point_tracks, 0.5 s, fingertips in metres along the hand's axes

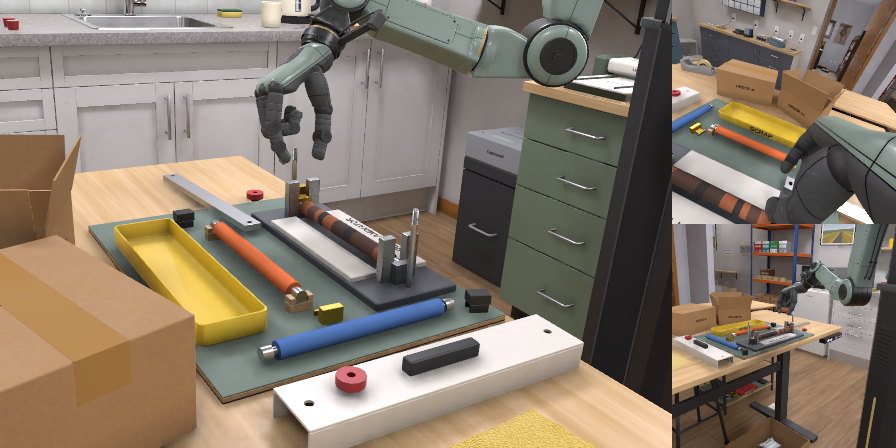R -53 -110 1072, 12 99 7, -85 14 -51, 22, tips 20 28 148, 20 85 150, 8 52 89, -13 49 79. Base. Camera 421, 5 -93 -36
0: (289.4, 68.3, 1.063)
1: (311.8, 147.8, 1.082)
2: (287.5, 150.3, 1.061)
3 thumb: (0.020, 0.028, 0.148)
4 index: (0.020, 0.085, 0.150)
5 middle: (0.008, 0.052, 0.089)
6 ring: (-0.013, 0.049, 0.079)
base: (0.000, 0.000, 0.000)

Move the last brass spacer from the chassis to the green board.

0: (283.5, 85.7, 1.119)
1: (306.7, 160.5, 1.134)
2: (283.3, 163.3, 1.113)
4 index: (0.019, 0.085, 0.150)
